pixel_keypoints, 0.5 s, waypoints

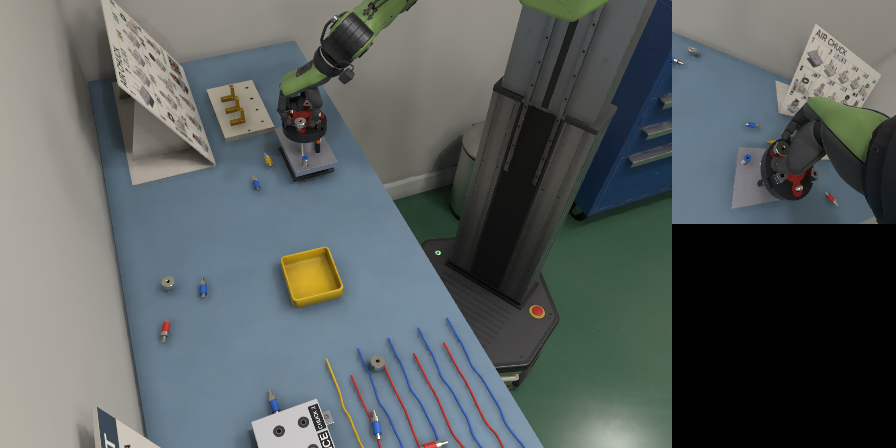R -77 -221 1222, -1 68 74, -100 -7 6, 20, tips 15 23 125, 15 71 125, 6 43 72, -10 40 65. Base. Camera 927, 1 -66 -76

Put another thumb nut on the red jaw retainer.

R458265482468341483453338484t500500500i500500500m500500501r500500500 B500500500
